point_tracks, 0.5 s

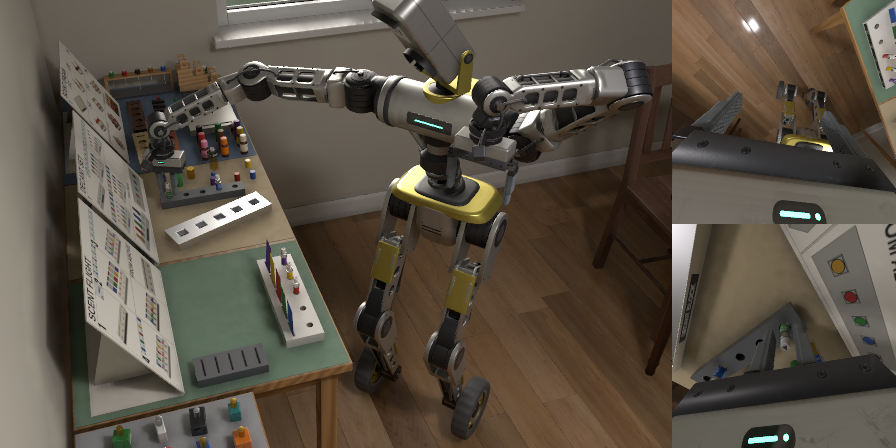R -479 -98 2079, 0 80 60, -100 -6 7, 25. L 289 -70 1477, 0 80 60, -85 -32 42, 110. Base. Camera 2015, 0 -80 -60
0: (161.8, 152.9, 2.007)
1: (175.3, 189.3, 2.077)
2: (159.9, 188.5, 2.080)
10: (484.7, 136.9, 1.406)
11: (448.1, 179.0, 1.505)
12: (507.5, 198.2, 1.450)
base: (0.000, 0.000, 0.000)

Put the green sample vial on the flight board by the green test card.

0: (161.1, 148.2, 1.998)
1: (170.5, 184.7, 2.069)
2: (163.4, 184.4, 2.070)
